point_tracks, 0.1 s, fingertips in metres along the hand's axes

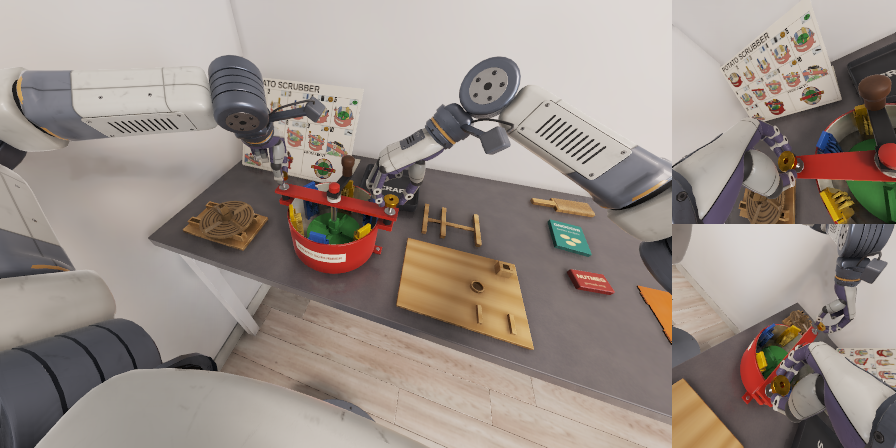R 115 -51 459, 0 69 73, -100 -4 4, 25, tips 15 28 124, 23 68 125, 6 67 125, -10 42 56, -22 42 51. L -127 -114 517, 0 69 73, 12 72 -68, 25, tips 15 -28 124, 23 -68 125, 6 -68 124, -10 -42 56, -22 -42 51. Base. Camera 478, 0 -69 -73
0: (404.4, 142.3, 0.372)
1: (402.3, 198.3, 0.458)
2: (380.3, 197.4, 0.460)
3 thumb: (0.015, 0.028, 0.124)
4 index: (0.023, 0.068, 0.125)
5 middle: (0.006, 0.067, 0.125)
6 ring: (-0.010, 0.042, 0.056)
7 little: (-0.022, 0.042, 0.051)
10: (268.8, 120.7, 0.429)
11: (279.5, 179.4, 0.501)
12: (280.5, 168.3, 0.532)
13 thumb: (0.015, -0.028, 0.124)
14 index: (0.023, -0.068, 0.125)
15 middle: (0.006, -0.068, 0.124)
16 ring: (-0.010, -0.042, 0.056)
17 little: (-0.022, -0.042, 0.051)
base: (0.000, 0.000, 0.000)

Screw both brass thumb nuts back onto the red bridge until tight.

0: (404.5, 142.9, 0.373)
1: (398.9, 198.5, 0.459)
2: (384.0, 198.0, 0.460)
3 thumb: (0.016, 0.041, 0.120)
4 index: (0.022, 0.061, 0.124)
5 middle: (0.006, 0.061, 0.122)
6 ring: (-0.010, 0.041, 0.057)
7 little: (-0.021, 0.042, 0.051)
10: (268.7, 121.8, 0.430)
11: (279.7, 178.4, 0.506)
12: (280.3, 170.9, 0.527)
13 thumb: (0.016, -0.042, 0.119)
14 index: (0.022, -0.060, 0.123)
15 middle: (0.006, -0.061, 0.122)
16 ring: (-0.010, -0.041, 0.057)
17 little: (-0.021, -0.041, 0.051)
